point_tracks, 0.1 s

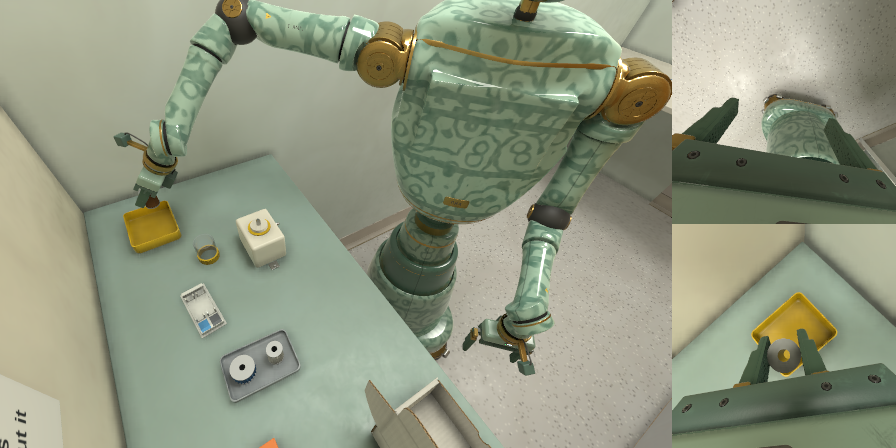R -482 -69 822, -60 55 58, -4 -75 66, 33. L 400 332 853, -5 66 75, -97 -21 12, 110. Base. Camera 1554, 5 -66 -75
0: (156.7, 164.4, 0.753)
1: (139.3, 203.1, 0.804)
2: (146.6, 188.4, 0.840)
10: (509.3, 331.4, 0.763)
11: (463.2, 344.1, 0.860)
12: (514.4, 356.9, 0.845)
base: (0.000, 0.000, 0.000)

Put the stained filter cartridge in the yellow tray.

0: (152.4, 173.6, 0.786)
1: (136.0, 211.2, 0.835)
2: (141.0, 197.9, 0.867)
10: (509.2, 331.4, 0.763)
11: (463.1, 344.1, 0.860)
12: (514.3, 356.9, 0.845)
